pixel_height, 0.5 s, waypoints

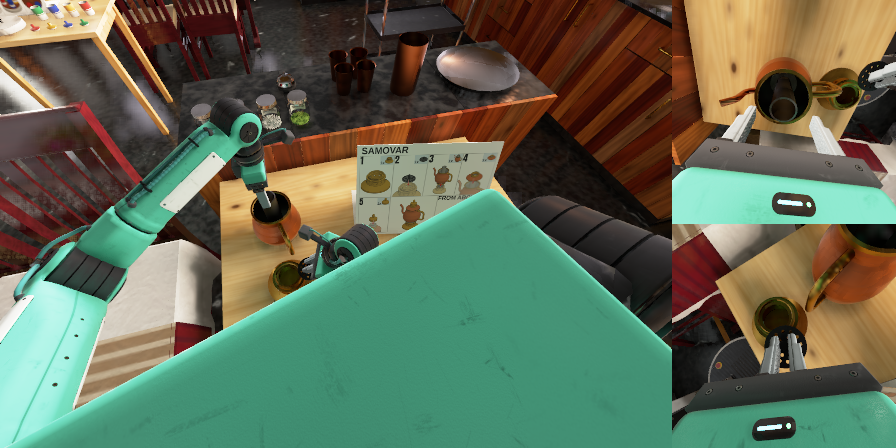R -74 636 232, -56 83 9, 15 -1 99, 13. L -190 526 401, 0 100 0, 24 0 -97, 80. Base. Camera 768, 0 87 49, 100 0 0

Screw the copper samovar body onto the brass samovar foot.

R286269118500484504487 L263189242500500500500
